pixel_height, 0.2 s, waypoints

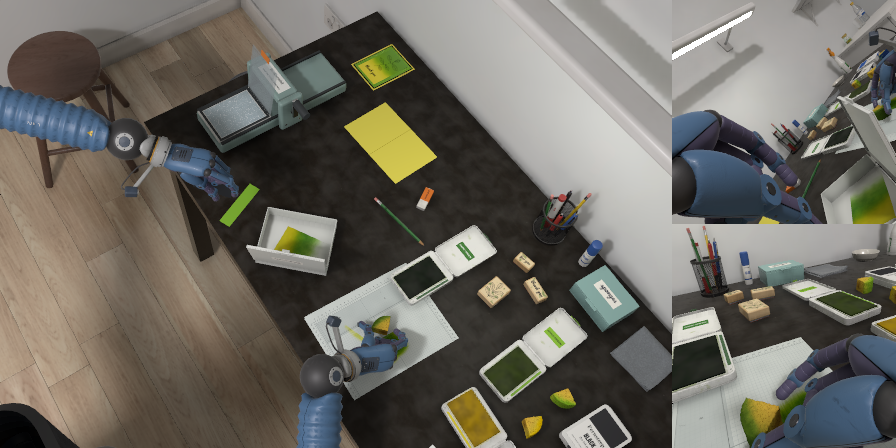R 156 1539 570, 14 67 73, 98 0 -18, 41, tips 16 2 143, 15 82 142, 6 34 80, -9 32 70. L -192 1384 822, 52 85 -10, -83 53 16, 22, tips 16 -15 145, 15 -69 142, 6 -34 79, -9 -31 70. Camera 1568, 3 88 48, 100 -4 0

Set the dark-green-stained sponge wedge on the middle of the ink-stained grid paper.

R378335088500500500502t500498499i500501500m500500500r500500500 L222193184500500500501t499501500m500500501r500499500
